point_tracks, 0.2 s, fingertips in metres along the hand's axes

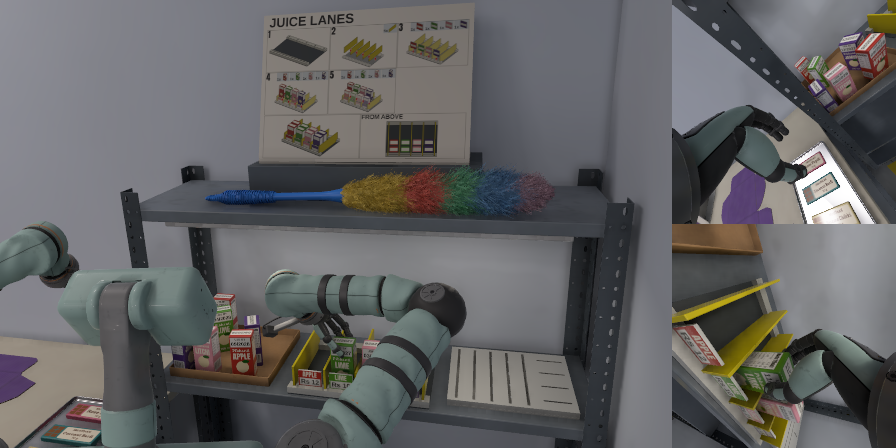R 14 252 1131, 52 84 13, 25 -29 92, 29, tips 13 18 104, 18 58 105, 3 59 105. L -467 180 1064, 4 96 28, -12 29 -95, 48, tips 12 -9 104, 17 -70 105, 4 -70 105. Base. Camera 648, -4 -96 -29
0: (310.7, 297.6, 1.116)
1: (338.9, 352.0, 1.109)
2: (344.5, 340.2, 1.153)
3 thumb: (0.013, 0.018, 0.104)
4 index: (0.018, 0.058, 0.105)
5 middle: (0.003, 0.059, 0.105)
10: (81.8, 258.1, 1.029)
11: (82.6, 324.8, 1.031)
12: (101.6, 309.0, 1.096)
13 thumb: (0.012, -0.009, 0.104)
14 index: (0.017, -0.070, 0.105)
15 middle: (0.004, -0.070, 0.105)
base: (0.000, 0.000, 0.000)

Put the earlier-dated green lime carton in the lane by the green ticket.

0: (310.9, 298.1, 1.116)
1: (339.2, 352.0, 1.110)
2: (344.3, 341.2, 1.152)
3 thumb: (0.013, 0.016, 0.104)
4 index: (0.018, 0.060, 0.105)
5 middle: (0.003, 0.060, 0.105)
